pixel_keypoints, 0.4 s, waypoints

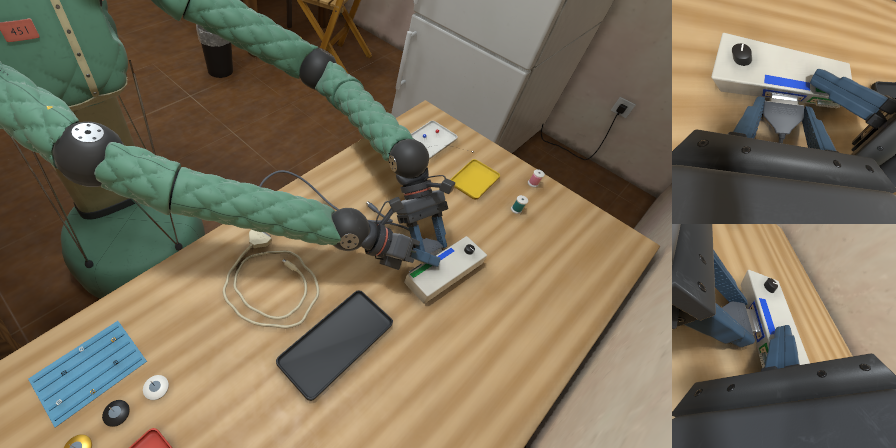R 211 79 942, 90 33 29, 30 2 -95, 0. L 220 53 998, 27 95 12, -86 30 -42, 53. Camera 826, 7 -62 -78

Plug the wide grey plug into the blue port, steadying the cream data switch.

R546531515587557522594560516 L582462496586543497606530494
